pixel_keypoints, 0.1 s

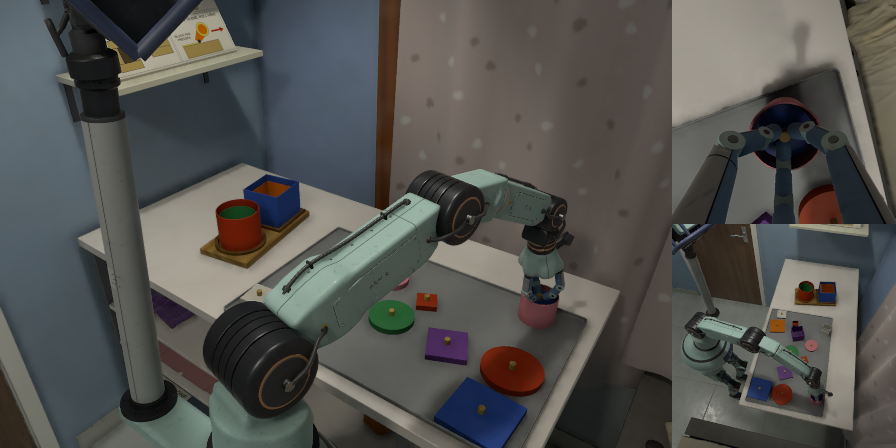R 479 164 1261, 20 77 60, 6 60 -79, 8, tips 0 -12 146, 12 6 147, -10 5 145. Base. Camera 862, -2 -86 -51

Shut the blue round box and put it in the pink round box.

R702548500698595503703611498t500498500i502501500m498501500 B500500500
